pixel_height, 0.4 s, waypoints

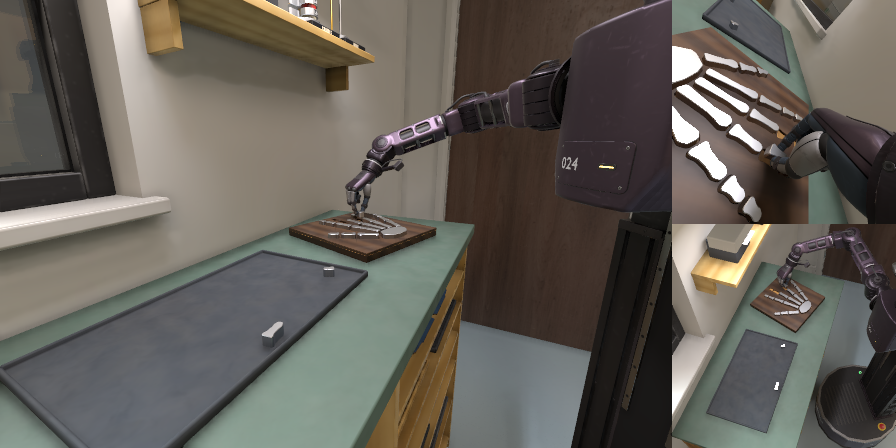R 64 209 915, -1 100 0, -86 -1 -51, 2, tips 13 29 104, 13 50 105, 6 37 58, -9 34 52, -18 33 47. Base. Camera 260, -1 26 97, 100 2 0

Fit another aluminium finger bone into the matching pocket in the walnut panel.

R359214038499501502498t500504499i501496498m500500501r500500500l500500500 B500500500
